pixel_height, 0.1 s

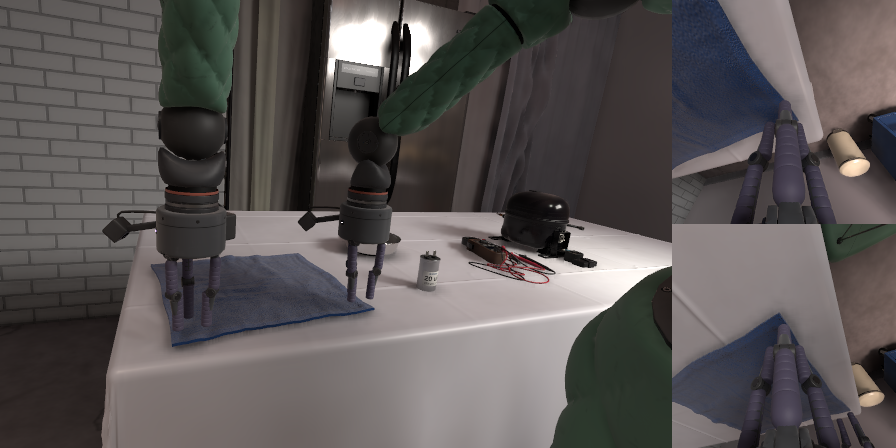R 59 254 629, 1 100 0, 48 0 -88, 28. L -170 254 494, 0 100 0, 49 0 -87, 27. Camera 295, 2 22 97, 100 -9 0

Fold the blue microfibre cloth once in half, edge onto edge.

R357290039 L191314040
